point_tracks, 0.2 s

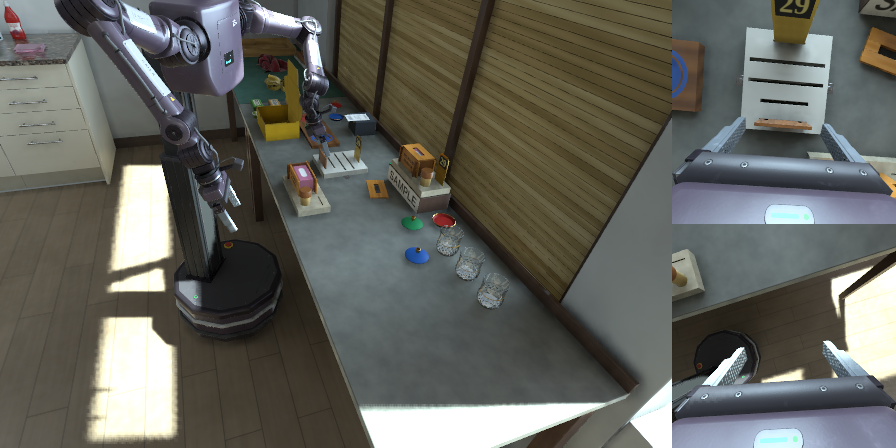R -288 -27 1130, 31 72 62, 12 62 -78, 110. L -55 -326 1699, 24 70 67, 32 60 -74, 108. Base. Camera 1691, 6 -79 -61
0: (211.7, 179.8, 1.056)
1: (234.6, 200.2, 1.181)
2: (230.9, 227.8, 1.080)
10: (314.2, 121.5, 1.618)
11: (326.6, 153.2, 1.652)
12: (317.5, 139.5, 1.746)
base: (0.000, 0.000, 0.000)

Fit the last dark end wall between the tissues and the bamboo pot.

0: (211.7, 179.7, 1.056)
1: (234.6, 200.2, 1.181)
2: (230.9, 227.8, 1.080)
10: (314.0, 124.9, 1.628)
11: (326.4, 156.4, 1.661)
12: (317.3, 142.5, 1.756)
